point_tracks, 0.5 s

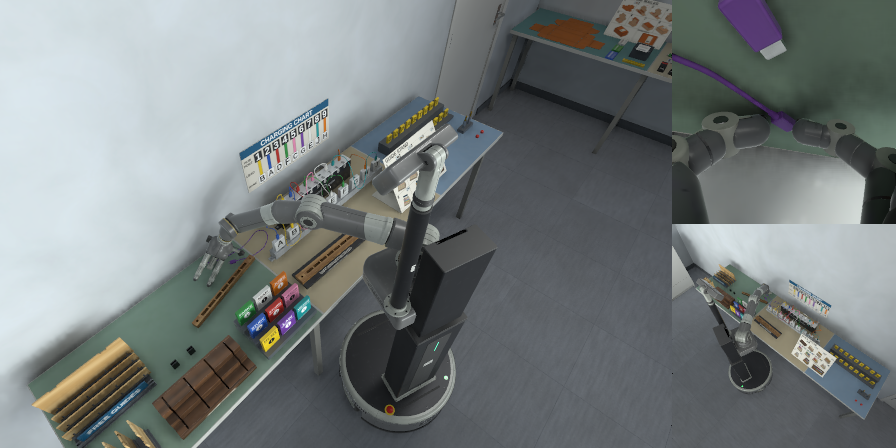R -553 169 1732, -48 59 65, -16 67 -72, 17, tips 0 -24 158, 30 114 166, 0 17 159, -30 115 165. Base. Camera 1442, 0 -65 -76
0: (219.4, 245.9, 1.653)
1: (213.3, 257.5, 1.745)
2: (210.1, 263.7, 1.718)
3: (0.000, -0.024, 0.158)
4: (0.030, 0.114, 0.166)
5: (0.000, 0.017, 0.159)
6: (-0.030, 0.115, 0.165)
base: (0.000, 0.000, 0.000)

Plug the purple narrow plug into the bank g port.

0: (220.3, 242.8, 1.665)
1: (213.2, 256.7, 1.749)
2: (212.3, 264.1, 1.717)
3: (0.000, -0.026, 0.157)
4: (0.030, 0.124, 0.157)
5: (0.000, 0.023, 0.160)
6: (-0.030, 0.124, 0.158)
